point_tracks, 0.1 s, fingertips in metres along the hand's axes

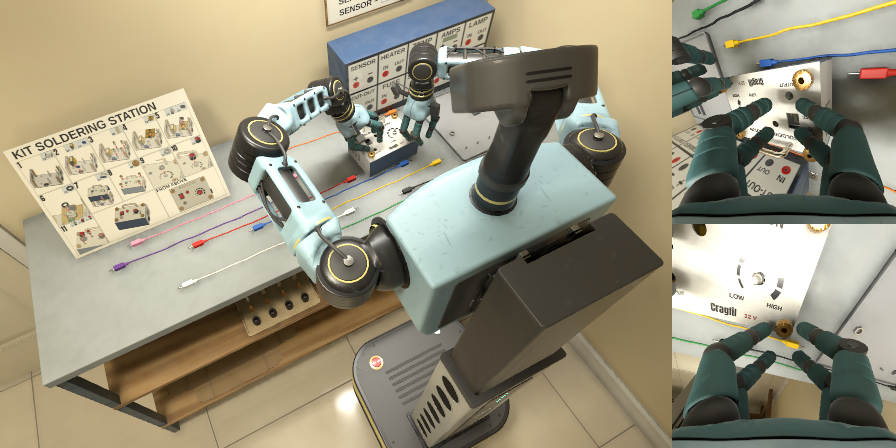R 223 -240 1182, 11 58 81, 68 -64 37, 25, tips 19 -20 131, 19 21 131, -19 17 131, -19 -17 131. L 91 -229 1179, 51 32 80, -79 53 30, 23, tips 19 19 131, 19 -20 131, -19 -19 131, -19 20 131. Base. Camera 963, -5 -54 -84
0: (420.0, 97.5, 1.086)
1: (412.8, 138.5, 1.174)
2: (423.0, 129.1, 1.191)
3 thumb: (0.019, -0.020, 0.131)
4 index: (0.019, 0.021, 0.131)
5 middle: (-0.019, 0.017, 0.131)
6 ring: (-0.019, -0.017, 0.131)
10: (346.9, 114.7, 1.084)
11: (362.4, 142.3, 1.186)
12: (375.5, 132.8, 1.173)
13 thumb: (0.019, 0.019, 0.131)
14 index: (0.019, -0.020, 0.131)
15 middle: (-0.019, -0.019, 0.131)
16 ring: (-0.019, 0.020, 0.131)
base: (0.000, 0.000, 0.000)

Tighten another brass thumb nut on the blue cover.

0: (419.9, 96.2, 1.089)
1: (418.8, 136.3, 1.178)
2: (418.7, 125.1, 1.200)
3 thumb: (0.019, -0.019, 0.131)
4 index: (0.019, 0.019, 0.131)
5 middle: (-0.019, 0.018, 0.131)
6 ring: (-0.019, -0.019, 0.131)
10: (346.8, 118.6, 1.095)
11: (359.6, 147.9, 1.199)
12: (378.1, 134.7, 1.180)
13 thumb: (0.019, 0.038, 0.134)
16 ring: (-0.019, 0.038, 0.134)
